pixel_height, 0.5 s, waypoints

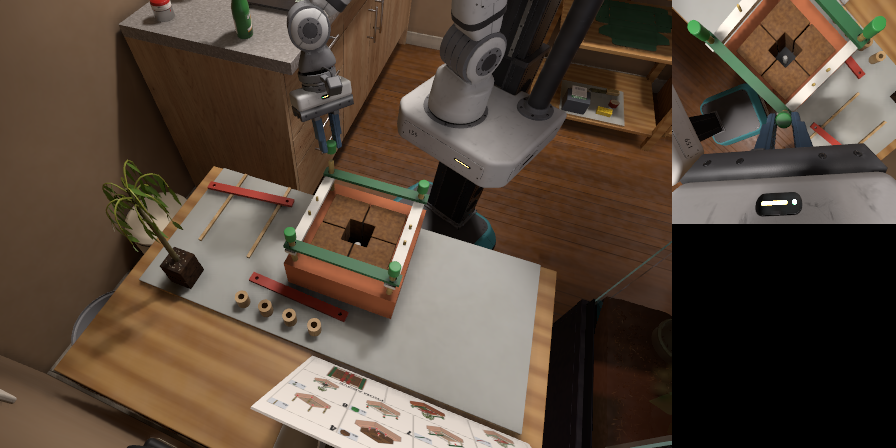R -20 558 594, 14 95 -27, -88 0 -47, 21. Camera 797, -1 82 57, 100 1 0

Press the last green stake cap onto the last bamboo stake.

R329145229500500500479
